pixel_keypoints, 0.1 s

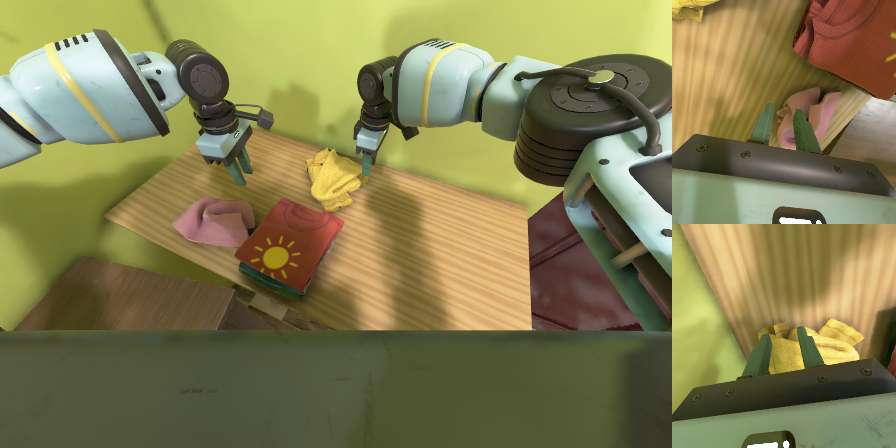R 89 -157 602, 1 56 83, -40 76 -51, 36. L -212 -114 514, 0 56 83, -20 81 -55, 28. Base. Head 0 56. Camera 484, 0 -56 -83

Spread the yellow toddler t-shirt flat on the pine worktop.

R538350501535402501528422501 L386353500 B500500500
